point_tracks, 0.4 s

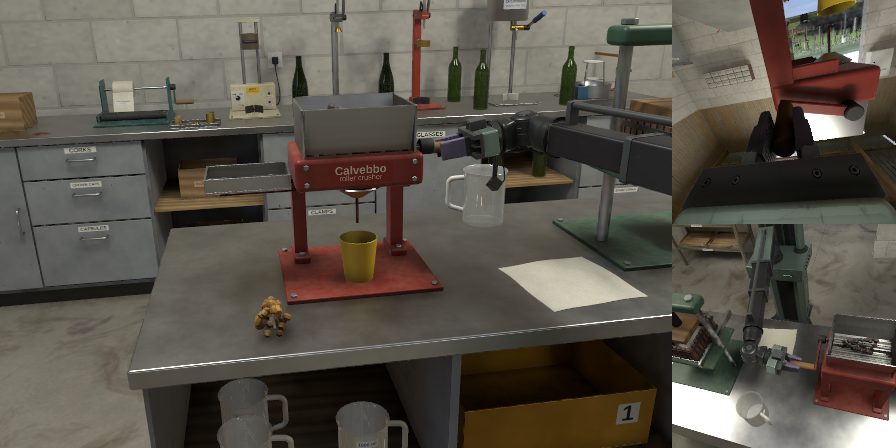R 229 -159 1279, -97 24 -8, 15 32 -93, 23. Base. Camera 515, -3 -94 -34
0: (496.9, 134.9, 1.289)
1: (439.9, 145.7, 1.300)
2: (446.5, 149.9, 1.259)
base: (0.000, 0.000, 0.000)

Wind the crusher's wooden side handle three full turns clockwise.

0: (498.5, 156.7, 1.238)
1: (453.2, 195.5, 1.263)
2: (456.5, 198.4, 1.244)
